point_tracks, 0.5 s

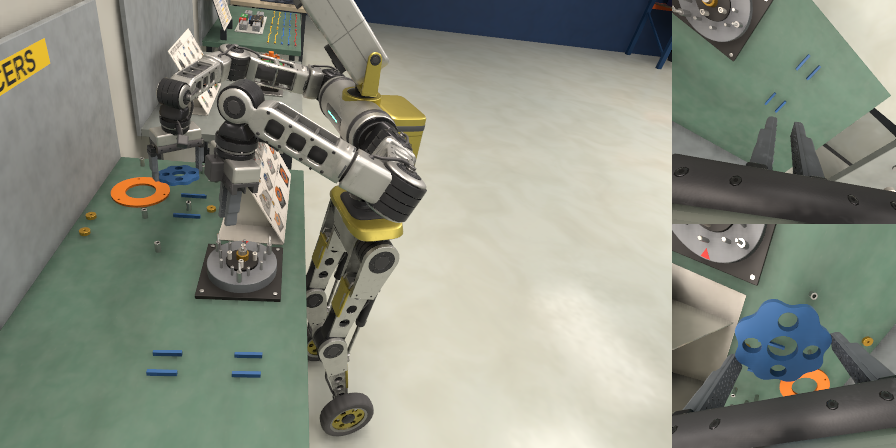R -404 -136 1166, -17 77 61, -77 29 -57, 104. L -194 -17 819, -22 84 50, 52 53 -66, 18. Base. Camera 824, 12 -82 -56
0: (174.7, 127.5, 1.092)
1: (199.6, 164.5, 1.201)
2: (152.7, 175.2, 1.131)
10: (234.2, 152.6, 0.759)
11: (230.8, 219.3, 0.807)
12: (223.0, 208.3, 0.832)
base: (0.000, 0.000, 0.000)

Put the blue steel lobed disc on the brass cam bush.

0: (207.6, 162.0, 1.073)
1: (228.9, 197.2, 1.178)
2: (184.8, 206.1, 1.122)
10: (234.7, 152.6, 0.759)
11: (231.2, 219.2, 0.807)
12: (223.5, 208.2, 0.832)
